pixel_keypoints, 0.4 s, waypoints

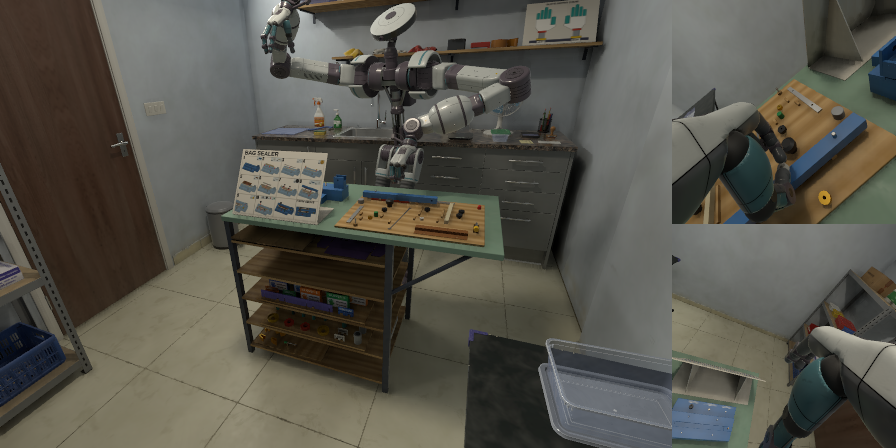R -247 -786 1526, 4 91 41, -63 34 -70, 119, tips 21 -14 152, 30 130 154, 6 130 155. L 283 -188 1552, 5 91 41, 53 -37 76, 2, tips 24 -40 133, 27 -70 136, 9 -56 79. Base. Camera 1395, -4 -91 -41

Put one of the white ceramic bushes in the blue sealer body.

R442192500455239500433238500 L536391519536428515535430522t500494498i501507497m500500500 B500500500
